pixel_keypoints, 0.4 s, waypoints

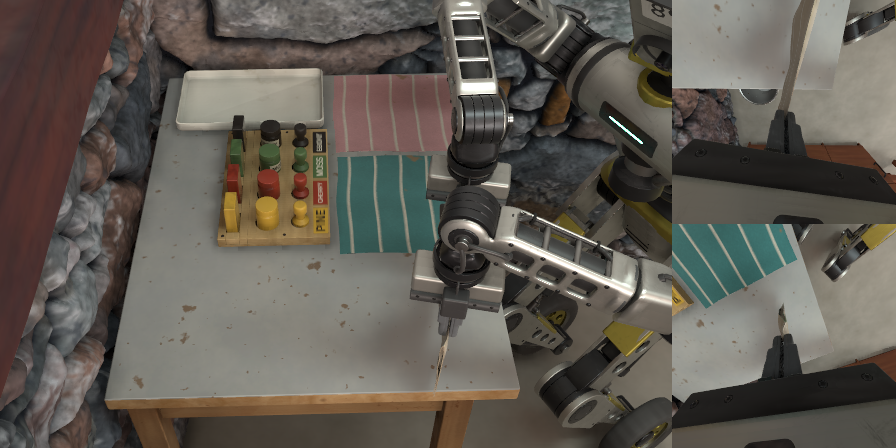R 186 6 1129, 0 67 74, 98 14 -13, 2. L 151 136 1010, 0 68 74, 98 14 -13, 3. Base. Camera 1004, 0 -68 -74

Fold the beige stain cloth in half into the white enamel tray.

R669425454650512459661518457 L637573455634665457614655461 B500500500
